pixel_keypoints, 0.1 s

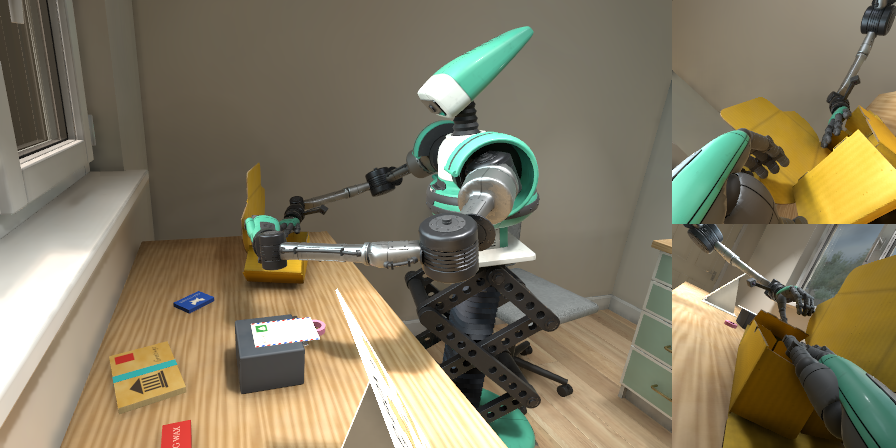R -144 87 1291, 1 94 -35, -22 -34 -92, 28, tips 55 104 75, 26 141 100, 4 153 102, -17 145 98, -40 123 84. L -181 53 1011, -36 47 81, 3 87 -49, 57, tips 15 -11 124, 21 -83 126, 4 -83 125, -12 -84 121, -28 -85 109. Base. Camera 495, 5 -95 -31

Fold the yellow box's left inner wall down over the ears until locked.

R454493503457550506451543500t500499501i500503496m500500500r499500499l499496505 L437504510424560507427515510t500500500i500499500m500500500r500500500l500500500 B500500500
